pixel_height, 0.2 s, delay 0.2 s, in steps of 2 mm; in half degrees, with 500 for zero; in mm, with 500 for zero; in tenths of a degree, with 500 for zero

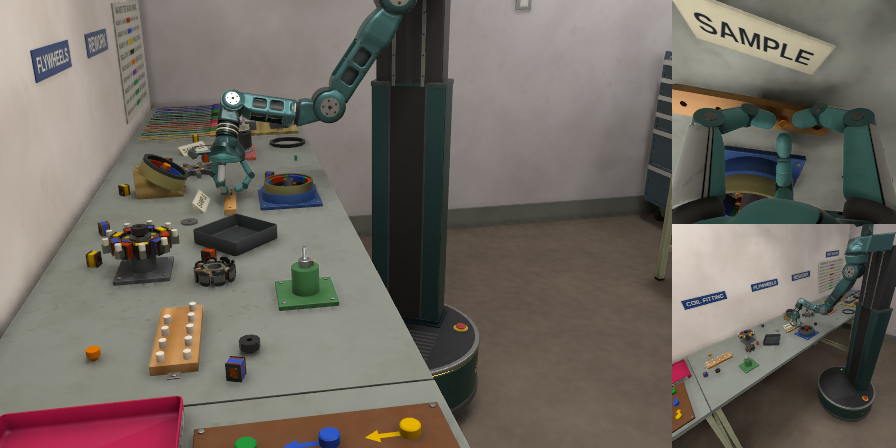R -302 520 1696, 0 100 0, 18 0 98, 23, tips 0 -19 136, 17 10 137, -17 10 136. Base. Camera 1321, -1 34 94, 100 2 0

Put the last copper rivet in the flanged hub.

R229193399500500500494t500504500i495497499m504498500 B500500500
